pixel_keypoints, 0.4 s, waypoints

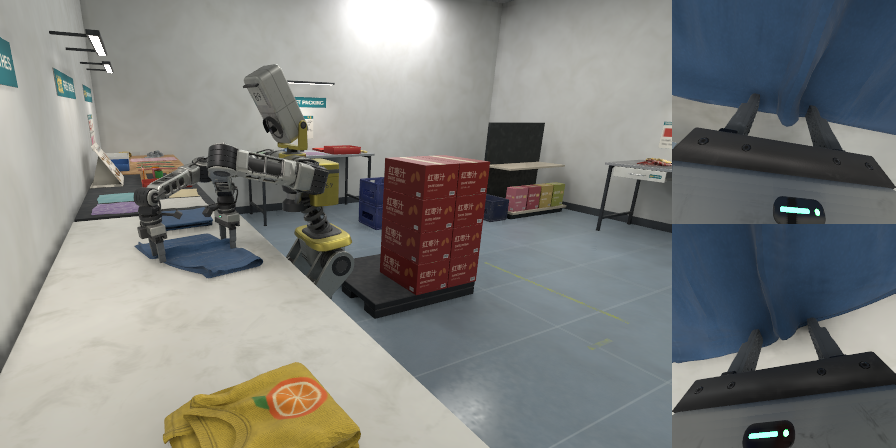R -607 108 1347, 2 93 36, 66 25 -70, 64. L -407 71 1486, -1 96 26, -66 -21 72, 65. Base. Camera 1295, 1 -96 -27

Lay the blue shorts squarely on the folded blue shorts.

R316497503319541500326550505 L389480502387522500396529506 B501500500
